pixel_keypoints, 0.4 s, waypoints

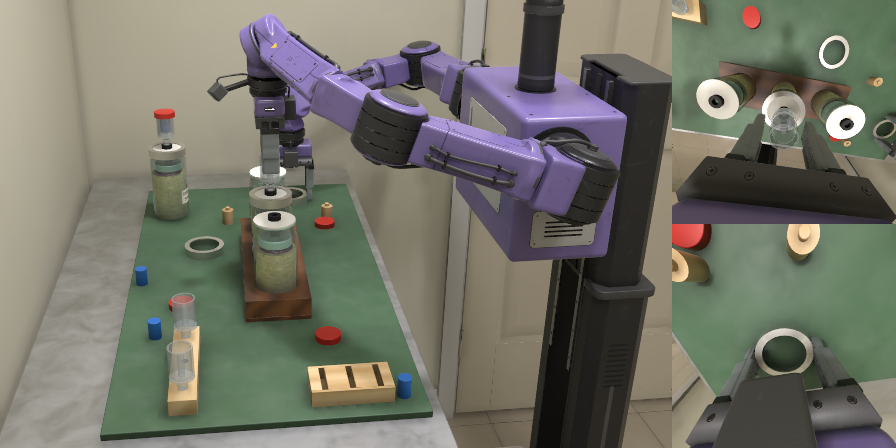R -103 -68 1907, -1 91 41, -99 4 -12, 74. L -116 -111 1491, -1 92 40, -12 -40 91, 52. Base. Camera 735, 1 -92 -40

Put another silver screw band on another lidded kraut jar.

R453378500472452500435455500 L432300498433389498435409498 B500500500
